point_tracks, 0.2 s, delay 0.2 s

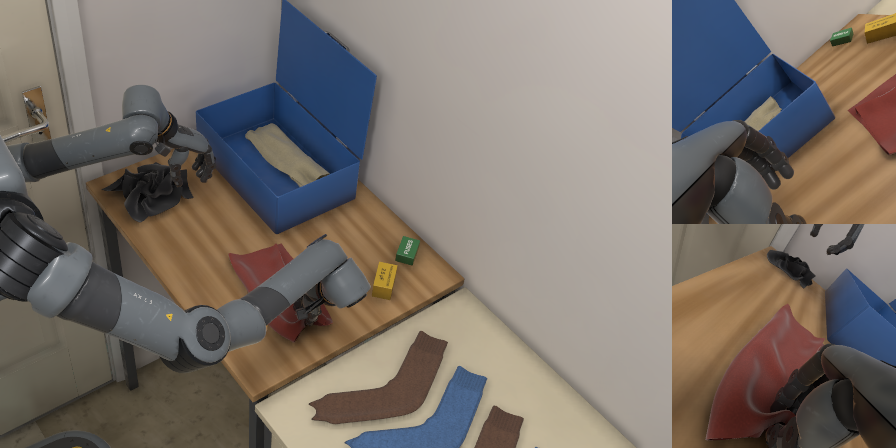R -61 183 1837, -7 70 71, -48 -65 59, 8, tips 17 33 124, 24 57 125, 6 58 125, -13 56 121. L -307 -99 1919, -14 74 65, -83 27 -49, 37, tips 16 -20 123, 26 -73 125, 6 -73 125, -15 -73 121. Base. Camera 2242, 7 -71 -70
0: (308.1, 274.2, 1.752)
1: (308.3, 318.1, 1.829)
2: (301.9, 308.4, 1.845)
3: (0.017, 0.033, 0.124)
4: (0.024, 0.057, 0.125)
5: (0.006, 0.058, 0.125)
6: (-0.013, 0.056, 0.121)
10: (192.2, 130.3, 1.840)
11: (177.6, 179.5, 1.905)
12: (201.9, 173.0, 1.933)
13: (0.016, -0.020, 0.123)
14: (0.026, -0.073, 0.125)
15: (0.006, -0.073, 0.125)
16: (-0.015, -0.073, 0.121)
base: (0.000, 0.000, 0.000)

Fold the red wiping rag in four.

0: (307.9, 275.1, 1.753)
1: (307.1, 317.2, 1.833)
2: (302.5, 310.2, 1.845)
3: (0.017, 0.041, 0.124)
4: (0.023, 0.048, 0.125)
5: (0.006, 0.050, 0.125)
6: (-0.013, 0.048, 0.121)
10: (192.5, 130.3, 1.841)
11: (177.9, 179.6, 1.905)
12: (202.2, 173.0, 1.933)
16: (-0.015, -0.072, 0.122)
